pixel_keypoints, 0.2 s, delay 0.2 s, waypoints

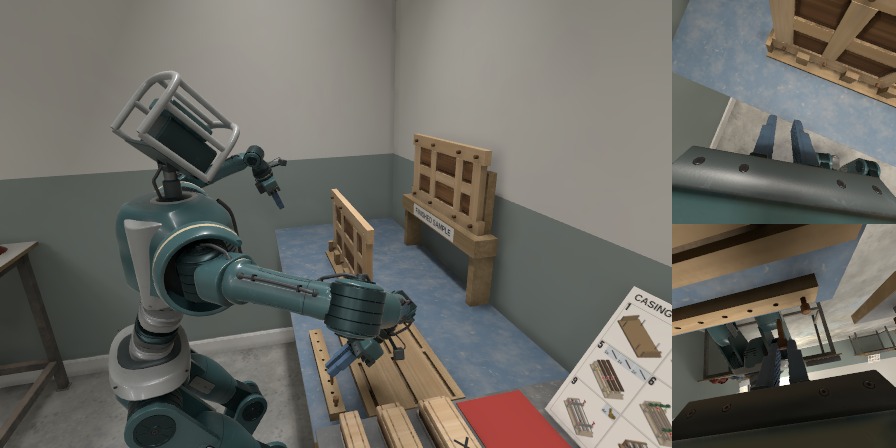R -8 330 874, -73 68 6, 22 31 -92, 12. L -212 -75 1433, 34 76 55, 39 42 -82, 22. Base. Camera 692, -3 -94 -33

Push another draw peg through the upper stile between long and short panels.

R534660499494707493496715505 L429429500 B500499500
